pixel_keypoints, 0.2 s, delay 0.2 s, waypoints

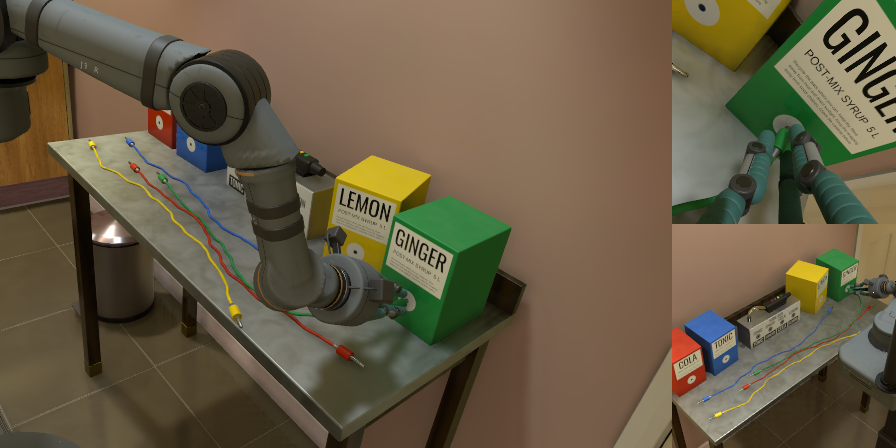R 101 132 927, 54 21 81, 47 -88 -9, 19. Camera 605, 15 -87 -47

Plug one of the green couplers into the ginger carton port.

R525602506556625505564602506
